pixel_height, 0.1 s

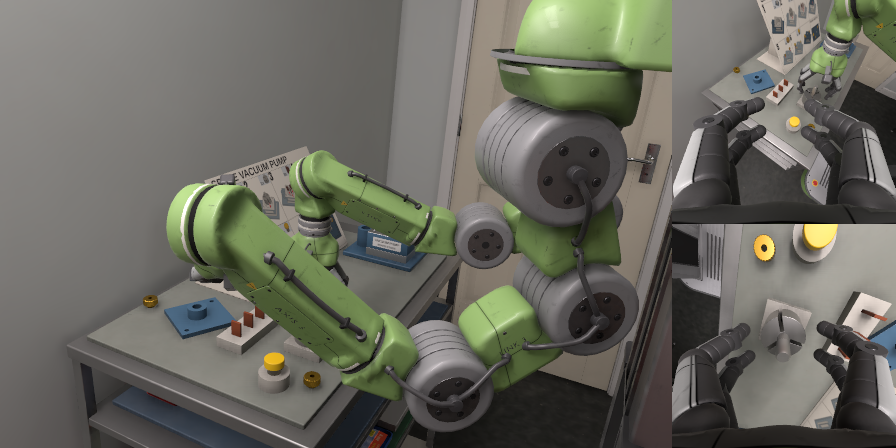R -19 528 939, 0 100 0, -99 0 14, 74, tips 18 -45 146, 18 45 147, -18 45 147, -18 -45 147. L -119 343 715, -6 55 83, 99 -5 10, 43, tips 18 30 146, 18 -30 147, -18 -30 147, -18 30 147. Base. Camera 644, 2 36 93, 100 -5 0

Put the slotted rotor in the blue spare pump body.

R311303116500500500499t500500500i500500500m500500500r500499500 L238262301500500500501t500500500i500500500m500500500r500500500
